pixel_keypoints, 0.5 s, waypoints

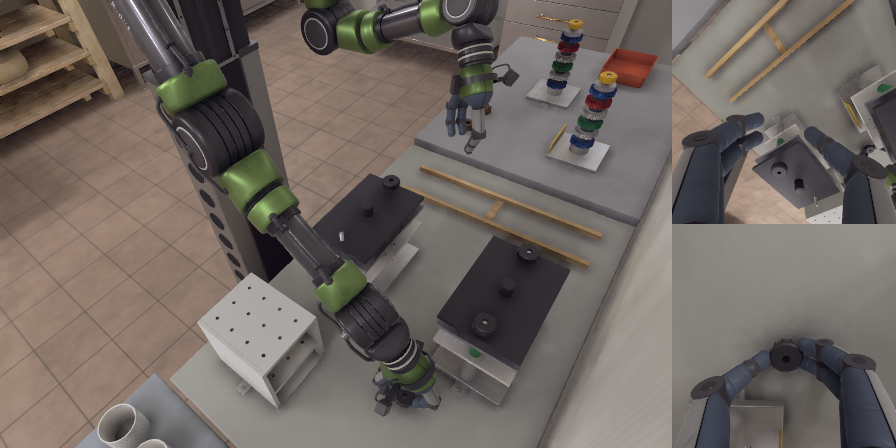R 126 310 756, 9 68 73, -85 -33 42, 27, tips 0 -22 145, 12 22 146, -12 23 146. L 254 -172 836, 5 69 72, 17 71 -69, 44, tips 0 31 145, 12 -30 146, -12 -30 147. Base. Camera 800, -9 -68 -73

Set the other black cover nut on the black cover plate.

R569603387576669406557660395t500513496i500488496m500490497 L637286500630382503619358498t500500500i500500500m500500500 B500500500
